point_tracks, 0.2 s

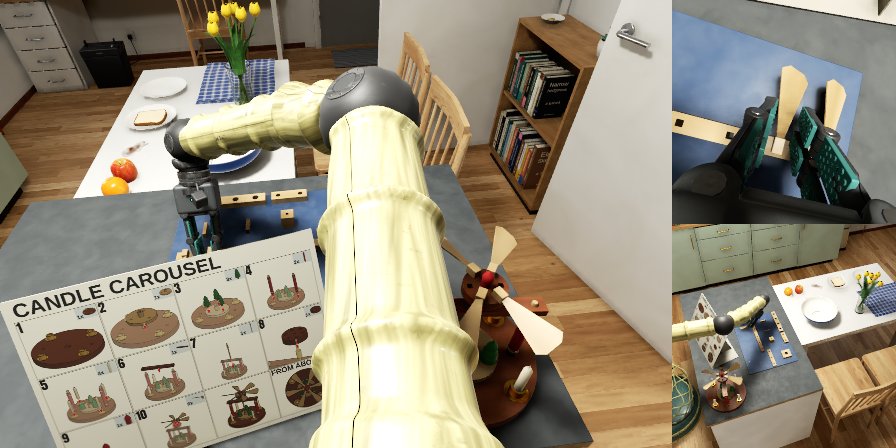R -273 56 895, 9 96 28, -99 10 -5, 25. Base. Camera 698, -4 -73 -69
0: (196.9, 194.4, 0.862)
1: (217.6, 248.3, 0.896)
2: (196.0, 250.6, 0.893)
base: (0.000, 0.000, 0.000)

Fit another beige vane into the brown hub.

0: (197.1, 194.6, 0.862)
1: (214.0, 248.9, 0.896)
2: (200.0, 250.4, 0.894)
